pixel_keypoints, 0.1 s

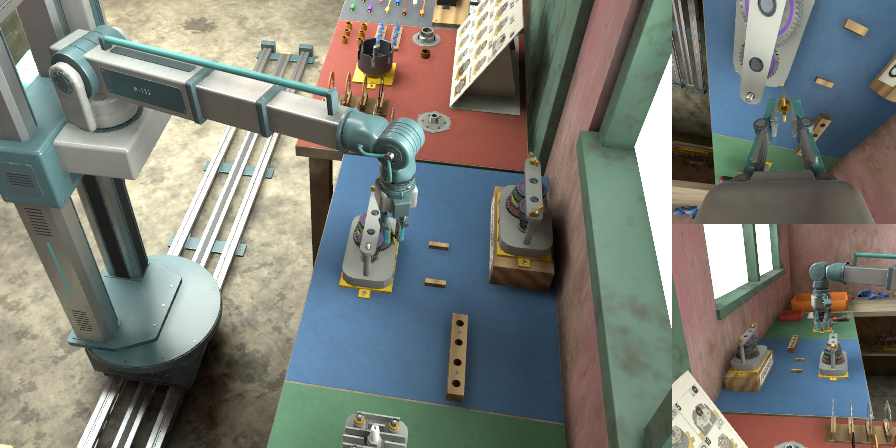R 113 19 1354, 1 70 71, 98 -14 13, 15. Camera 1134, 0 -70 -72

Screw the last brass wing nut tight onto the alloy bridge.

R541432483533505482544497487
